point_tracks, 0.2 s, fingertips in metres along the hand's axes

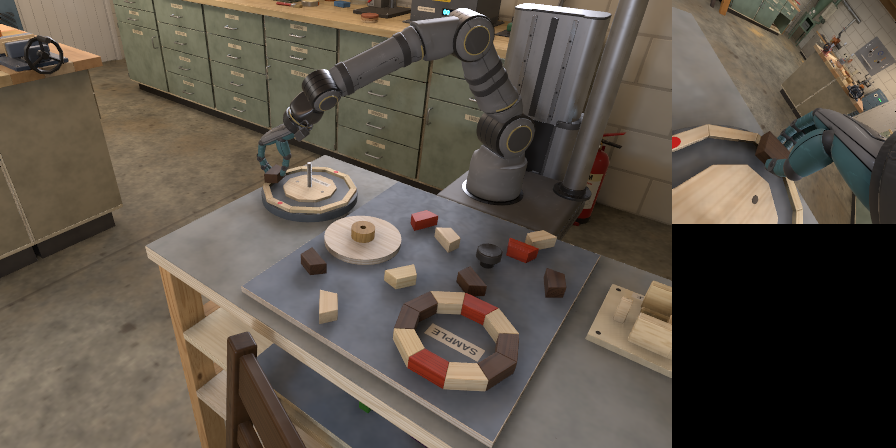R -135 -120 1066, -2 84 54, -93 -21 29, 23, tips 13 21 104, 17 57 105, 4 57 105. Base. Camera 535, 1 -84 -55
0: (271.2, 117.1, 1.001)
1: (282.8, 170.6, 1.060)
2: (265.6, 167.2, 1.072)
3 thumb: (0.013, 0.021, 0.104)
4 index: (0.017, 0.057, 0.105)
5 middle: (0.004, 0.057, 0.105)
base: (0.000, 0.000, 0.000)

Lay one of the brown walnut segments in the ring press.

0: (273.1, 117.7, 0.999)
1: (281.6, 170.4, 1.062)
2: (270.2, 168.1, 1.069)
3 thumb: (0.015, 0.041, 0.098)
4 index: (0.017, 0.045, 0.102)
5 middle: (0.004, 0.049, 0.103)
